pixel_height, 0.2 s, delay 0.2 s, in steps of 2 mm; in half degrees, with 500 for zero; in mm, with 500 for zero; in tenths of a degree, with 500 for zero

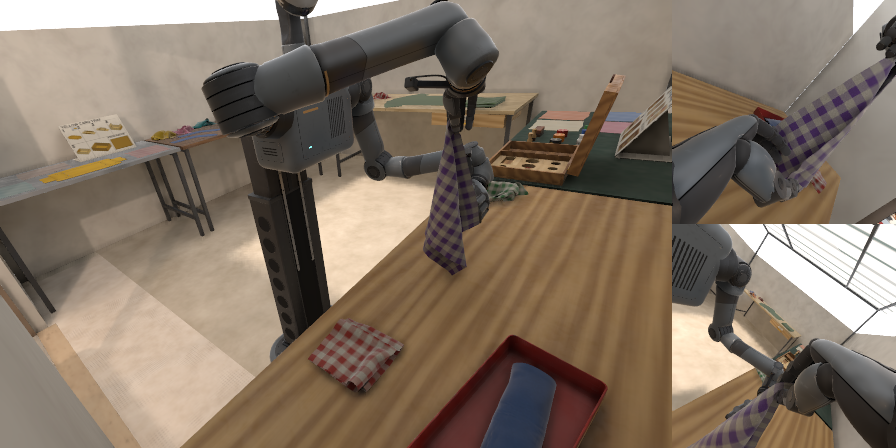R 238 183 740, 11 94 33, 31 -35 89, 0, tips 13 41 123, 24 49 124, 6 51 126, -13 48 121. L 273 420 807, -88 21 -42, -43 0 90, 33, tips 16 -22 124, 26 -72 124, 6 -72 125, -15 -72 121. Base. Camera 1379, -5 47 88, 99 11 0

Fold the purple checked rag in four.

R453125598500500500501t507525488i499485493m500490494r500500500 L444213477499500503501t500500500i500500500m500500499r500500500 B500500500
